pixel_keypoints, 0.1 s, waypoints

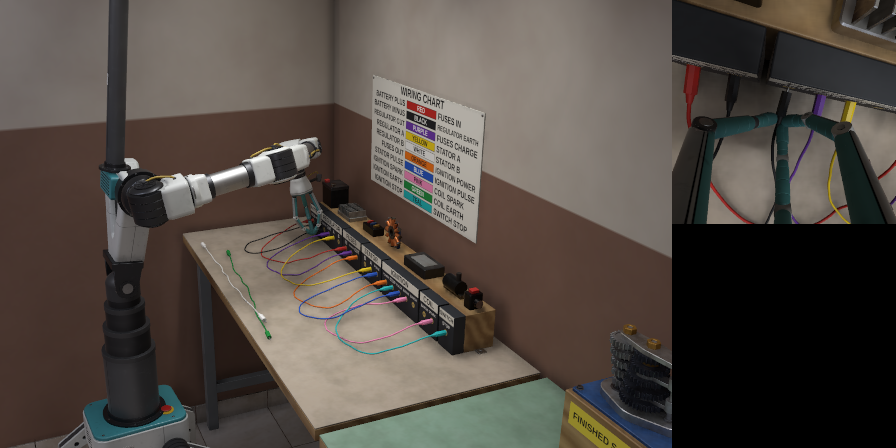R -82 25 2682, 24 92 32, 10 30 -95, 3, tips 0 -16 198, 4 0 200, -4 0 200. Base. Camera 997, 0 -94 -34

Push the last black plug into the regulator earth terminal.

R467462500475507502477511498t500509497i482492492m518492492 B500500500
